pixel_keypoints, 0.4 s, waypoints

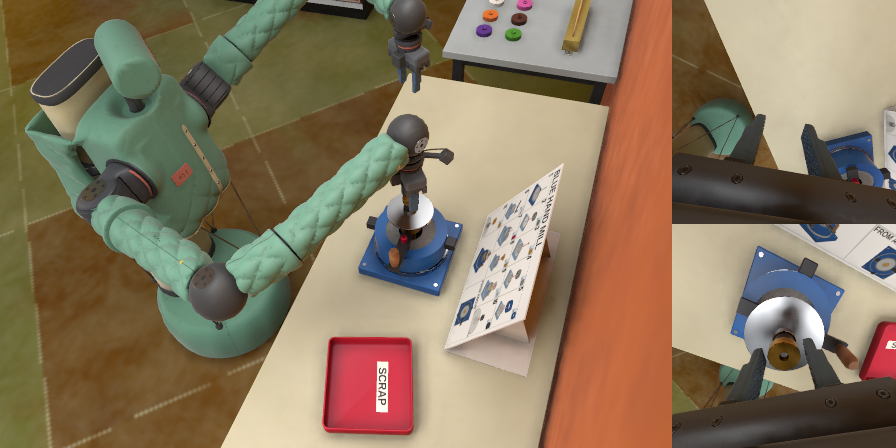R 174 -61 1341, 12 59 80, 25 76 -60, 46. L 197 -380 1523, 12 59 80, 59 61 -53, 44. Base. Camera 1288, -12 -59 -80

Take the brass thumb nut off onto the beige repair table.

R571409500572446498573474502 L571233500 B500500500
